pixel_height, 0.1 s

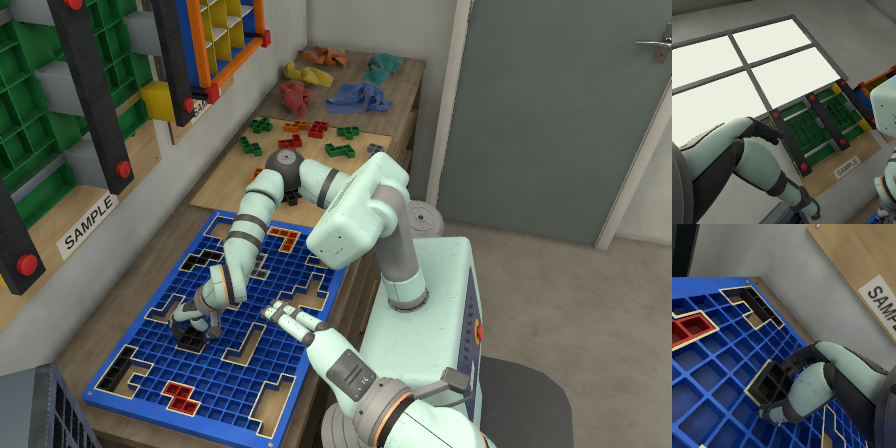R -286 908 693, 0 100 0, -97 0 25, 48, tips 13 9 105, 18 70 105, 4 69 105. L -30 480 362, -50 58 65, 59 77 -24, 81, tips 13 10 103, 18 -89 104, 3 -90 105. Base. Camera 954, 1 65 76, 100 -2 0

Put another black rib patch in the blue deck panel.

R192336046500500500503t500499500i500502500m500503500 L301340474500500500500 B500500500
